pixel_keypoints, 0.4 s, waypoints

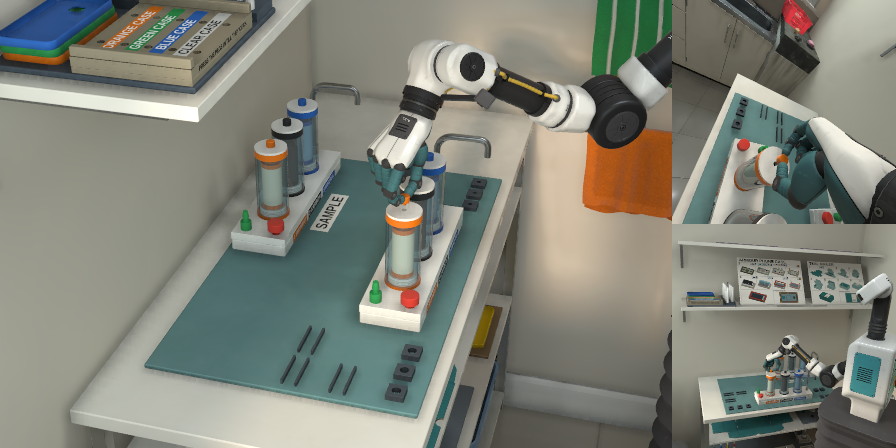R 105 -36 1764, -1 87 50, -60 40 -70, 4, tips 18 33 106, 19 59 109, 7 45 63, -10 42 56, -22 41 51. Base. Camera 1889, -1 -86 -51

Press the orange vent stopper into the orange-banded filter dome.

R568372504568471502562477504t500507497i501491495m500500500r500500500l501499501 B500500500
